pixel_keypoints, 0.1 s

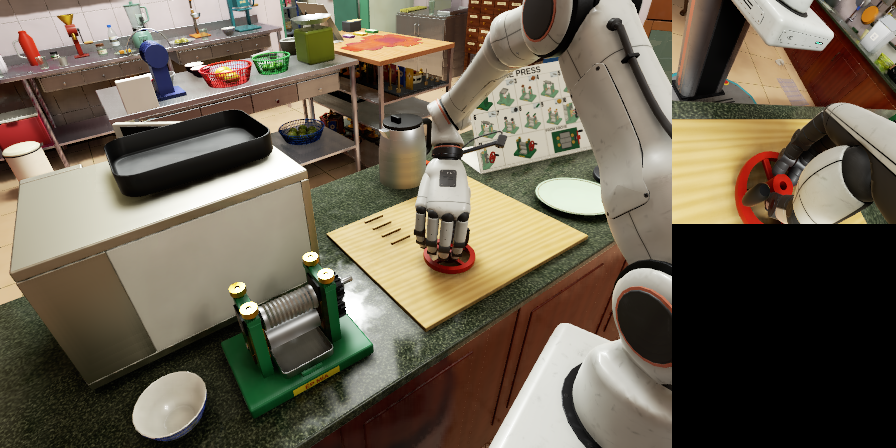R 261 50 918, 9 82 56, -22 57 -79, 21, tips 22 46 176, 30 88 178, 5 88 178, -18 82 172, -39 86 155. Base. Camera 626, -9 -82 -56

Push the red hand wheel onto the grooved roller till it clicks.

R617464500613526494614537507t502525492i499487496m501491497r500500500l500500500 B500500500
